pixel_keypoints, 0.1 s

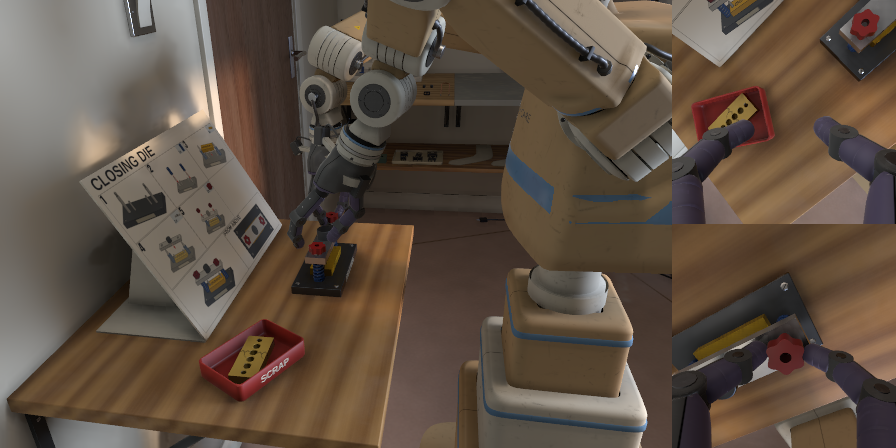R -11 -18 1049, 4 90 43, 66 -35 67, 25, tips 0 -20 146, 0 22 146. L -27 18 788, -36 74 57, 77 -11 63, 44, tips 0 31 146, 0 -30 147. Base. Camera 1301, -4 -90 -43

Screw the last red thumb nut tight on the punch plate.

R489397501486488511500484491t500506498i500490497 L511419500499513502462522498t500500500i500500500 B500500500
